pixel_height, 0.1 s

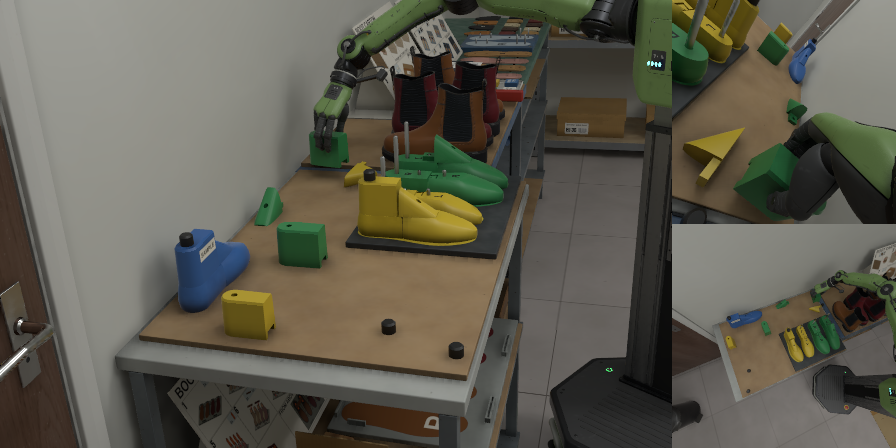R -53 648 1929, -14 99 8, -49 0 -87, 39, tips 15 20 124, 22 74 125, 5 74 125, -10 43 56. Base. Camera 746, -3 41 91, 100 7 0

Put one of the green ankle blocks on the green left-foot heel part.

R329129129500500501485t504545481i498475493m500476491r500499501 B500500500
